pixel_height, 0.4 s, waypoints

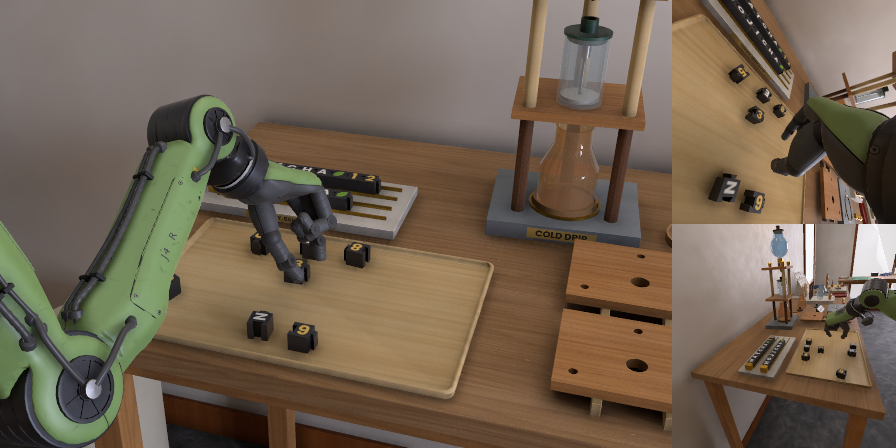R -35 526 856, 36 91 -20, 49 0 87, 21, tips 15 22 124, 15 72 126, 6 43 74, -10 40 66. Base. Camera 596, 0 49 87, 100 0 0

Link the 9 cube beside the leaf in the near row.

R296308052497504495499t501500500i500500500m500500500r500500500 B500500500
